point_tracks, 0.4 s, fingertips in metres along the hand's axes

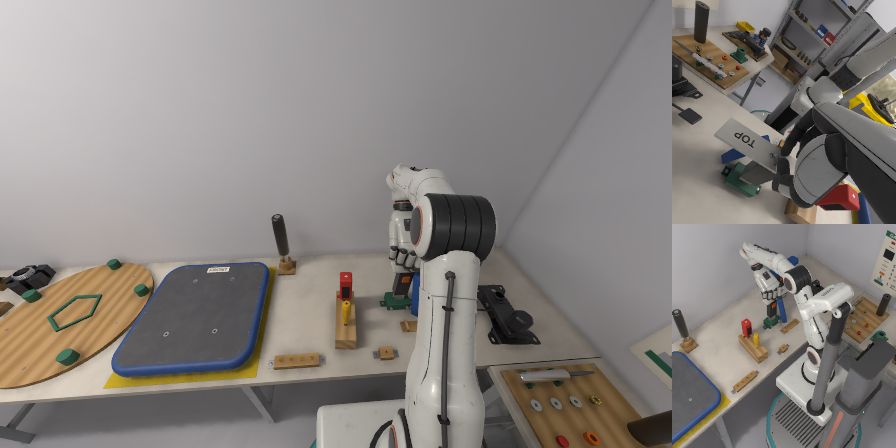R 243 141 775, -1 79 61, 7 61 -79, 0, tips 24 52 155, 26 80 157, 9 63 95, -14 59 85, -30 58 77. Base. Camera 1566, 0 -79 -62
0: (412.9, 237.7, 0.702)
1: (404.4, 261.5, 0.783)
2: (406.2, 265.9, 0.768)
3 thumb: (0.024, 0.052, 0.155)
4 index: (0.026, 0.080, 0.157)
5 middle: (0.009, 0.063, 0.095)
6 ring: (-0.014, 0.059, 0.085)
7 little: (-0.030, 0.058, 0.077)
base: (0.000, 0.000, 0.000)

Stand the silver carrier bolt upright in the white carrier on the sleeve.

0: (413.3, 236.0, 0.697)
1: (404.3, 259.3, 0.782)
2: (406.9, 265.3, 0.760)
3 thumb: (0.024, 0.045, 0.155)
4 index: (0.025, 0.088, 0.156)
5 middle: (0.009, 0.060, 0.102)
6 ring: (-0.014, 0.059, 0.089)
7 little: (-0.031, 0.057, 0.080)
